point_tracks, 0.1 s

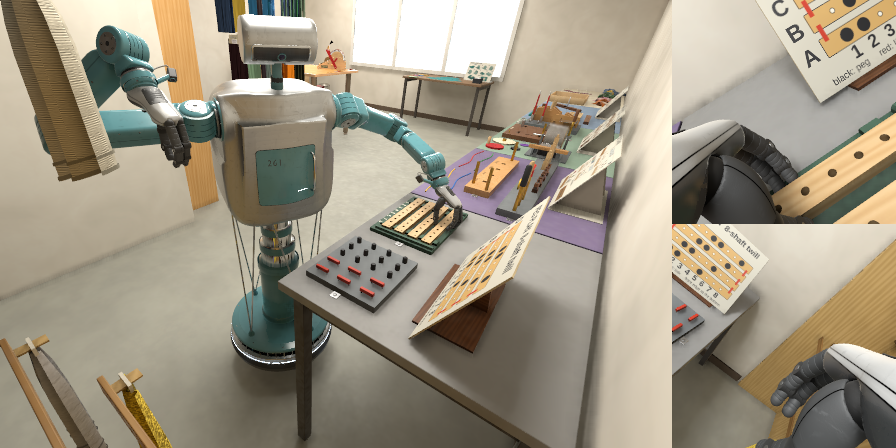R -337 -140 699, -4 86 50, 72 37 -59, 33, tips 15 23 124, 24 71 125, 6 70 125. L 383 3 1188, -18 93 32, -78 -33 52, 32, tips 15 -21 125, 24 -68 125, 6 -67 125. Base. Camera 595, 4 -86 -50
0: (161.3, 95.8, 0.639)
1: (168.7, 153.1, 0.715)
2: (179.8, 159.5, 0.684)
3: (0.015, 0.023, 0.124)
4: (0.024, 0.071, 0.125)
5: (0.006, 0.070, 0.125)
10: (452.6, 191.4, 1.150)
11: (435.8, 221.4, 1.202)
12: (449.7, 226.3, 1.174)
13: (0.015, -0.021, 0.125)
14: (0.024, -0.068, 0.125)
15: (0.006, -0.067, 0.125)
base: (0.000, 0.000, 0.000)

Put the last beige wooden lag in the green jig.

0: (161.4, 95.7, 0.639)
1: (168.8, 153.1, 0.715)
2: (179.8, 159.5, 0.684)
10: (453.2, 190.7, 1.147)
11: (436.2, 220.7, 1.200)
12: (450.5, 225.7, 1.172)
15: (0.006, -0.069, 0.125)
